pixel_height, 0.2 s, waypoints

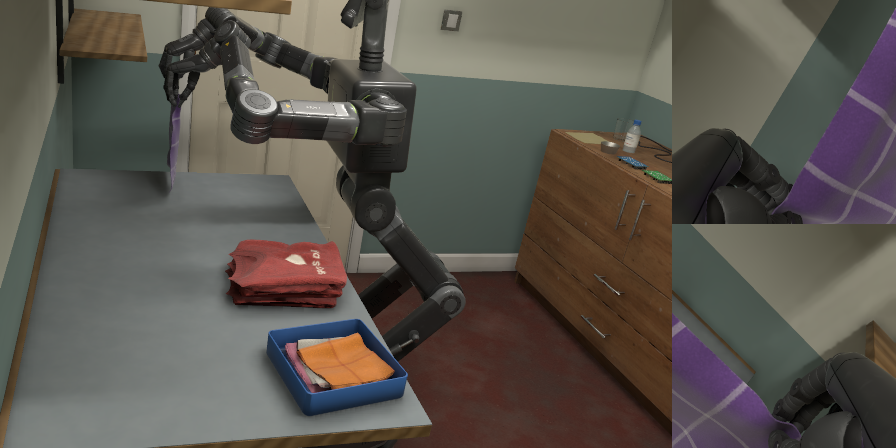R -408 501 2053, -15 99 -2, -89 -14 -43, 0, tips 16 46 121, 22 57 125, 4 55 123, -13 52 122, -27 54 109. L -353 503 1826, -17 97 -16, 98 14 -16, 0, tips 15 -41 125, 23 -51 126, 4 -49 127, -13 -47 122, -28 -49 110. Base. Camera 784, 5 40 92, 99 -13 0

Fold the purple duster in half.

R176081273500499500500t501510496i498490497m500499499r500501500l500501500 L180104272t503478491i497513495m501507496r500500500l500500500 B500500500
